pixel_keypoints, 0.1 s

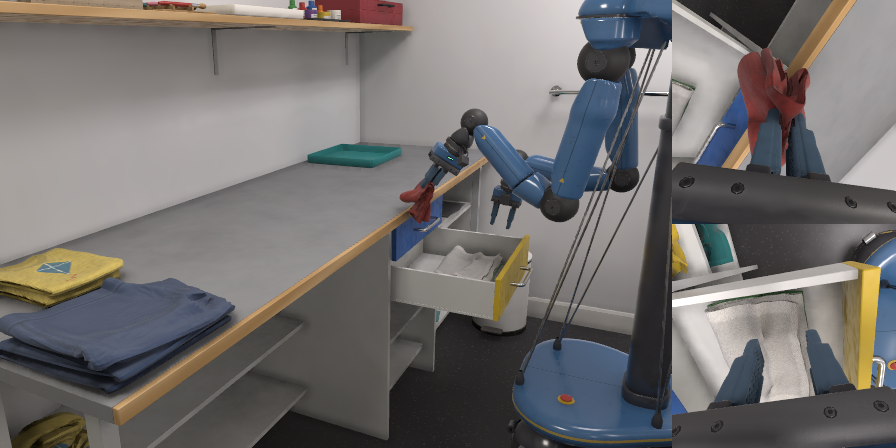R 570 -4 2017, -14 92 36, 88 28 -38, 44. L 266 -113 1706, -53 76 37, -85 -50 -18, 12. Base. Camera 1273, -2 -96 -29

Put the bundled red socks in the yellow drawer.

L621407506594452510600458507 B500500500
